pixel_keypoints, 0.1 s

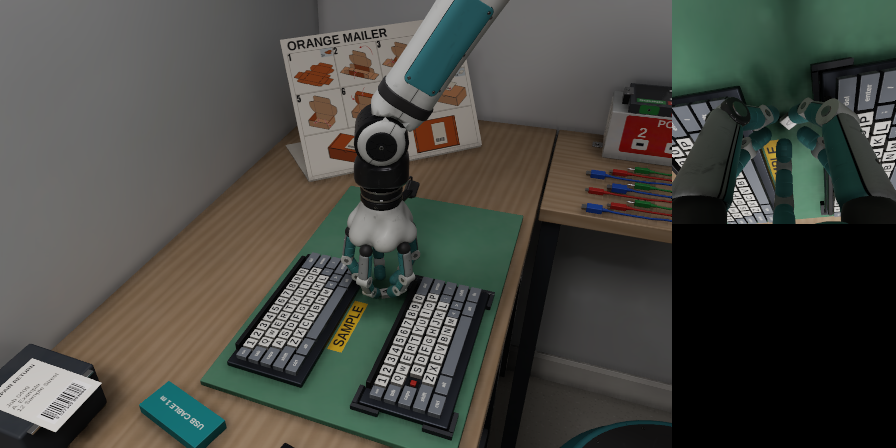R 72 90 923, 5 83 55, 6 55 -83, 28, tips 0 -22 146, 21 -7 146, 14 18 147, -13 18 147, -21 -7 146. Camera 625, -4 -83 -55

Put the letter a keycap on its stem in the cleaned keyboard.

R546489499544570501549601497t500500500i500500500m499500500r500500500l500500500
